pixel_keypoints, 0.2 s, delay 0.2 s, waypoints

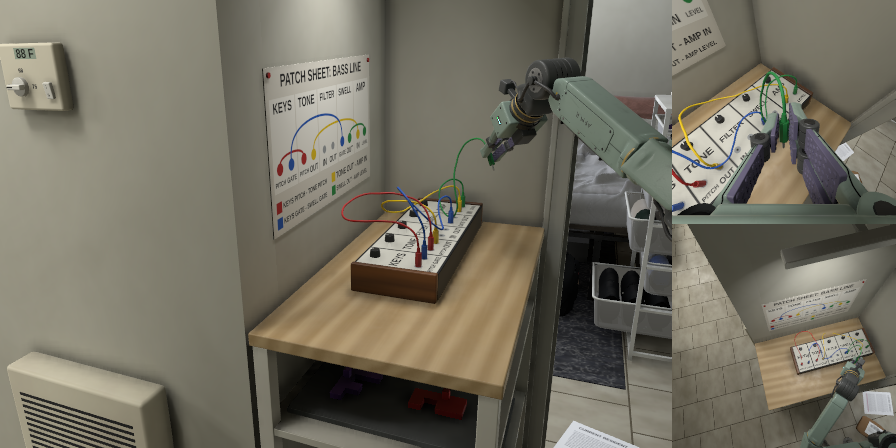R 330 -158 1210, -18 38 91, 96 -14 25, 11. Base. Camera 484, -3 -95 -32

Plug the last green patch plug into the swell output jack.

R668424572631431568638430567 B500500500
